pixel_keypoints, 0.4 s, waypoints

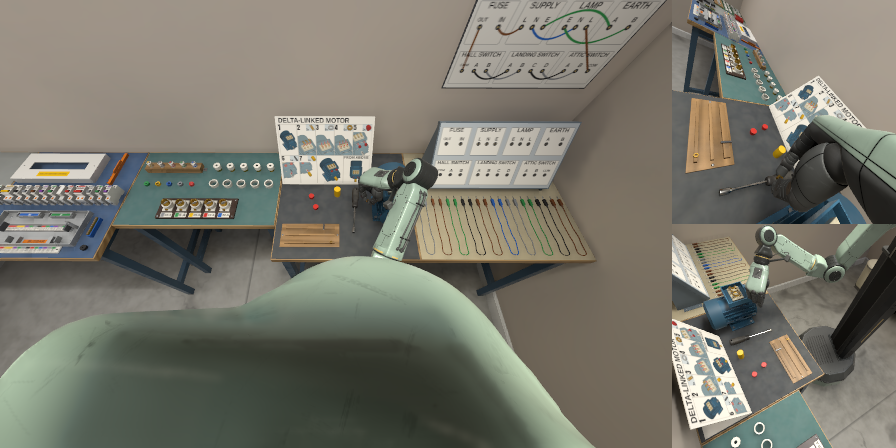R 116 -91 860, -2 46 89, -70 -64 32, 0, tips 19 43 148, 22 67 150, 8 54 76, -13 52 68. Base. Camera 914, 0 -48 -88

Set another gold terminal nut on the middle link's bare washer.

R556409484552447485545441487t502510497i502490496m500499501r500500501 B500500500
